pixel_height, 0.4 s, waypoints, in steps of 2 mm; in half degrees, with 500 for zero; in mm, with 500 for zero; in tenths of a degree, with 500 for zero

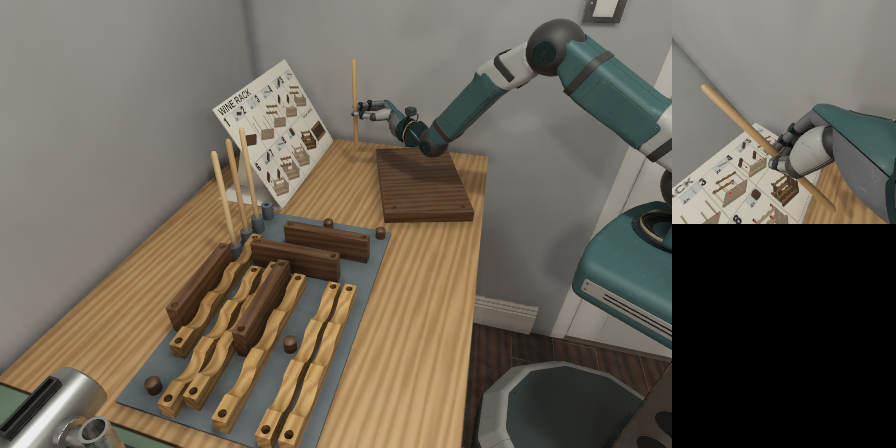R 45 456 1131, -99 -1 15, 15 -17 97, 7, tips 15 33 125, 21 55 126, 5 54 125. Base. Camera 1403, -2 60 80, 100 3 0

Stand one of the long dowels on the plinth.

R383107467501514500493t503515495i500490496m500495498 B500500500
